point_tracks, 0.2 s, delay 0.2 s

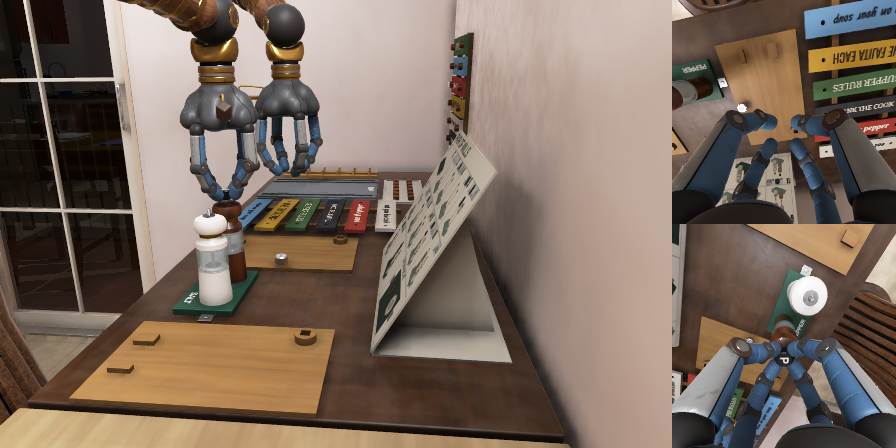R -196 -62 899, 1 95 30, -88 -14 46, 19, tips 0 -20 179, 20 0 178, 1 19 179, -18 0 178. L -99 -124 1088, 1 95 30, -48 -26 84, 35, tips 0 27 179, 27 0 179, 0 -28 179, -27 0 179. Base. Camera 390, -1 -95 -30
0: (219.3, 119.4, 0.863)
1: (233.2, 189.2, 0.890)
2: (216.2, 187.0, 0.908)
3: (0.000, -0.020, 0.179)
4: (0.020, 0.000, 0.178)
5: (0.001, 0.019, 0.179)
6: (-0.018, 0.000, 0.178)
10: (286.4, 108.2, 1.052)
11: (283.7, 163.3, 1.111)
12: (294.1, 167.4, 1.065)
13: (0.000, 0.027, 0.179)
14: (0.027, 0.000, 0.179)
15: (0.000, -0.028, 0.179)
16: (-0.027, 0.000, 0.179)
base: (0.000, 0.000, 0.000)

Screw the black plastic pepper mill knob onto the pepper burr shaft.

0: (219.1, 119.3, 0.863)
1: (225.1, 189.5, 0.887)
2: (224.5, 186.5, 0.910)
3: (0.000, -0.004, 0.170)
4: (0.000, 0.001, 0.167)
5: (0.000, -0.003, 0.166)
6: (0.002, -0.001, 0.165)
10: (286.4, 108.2, 1.052)
11: (283.7, 163.2, 1.111)
12: (294.1, 167.4, 1.065)
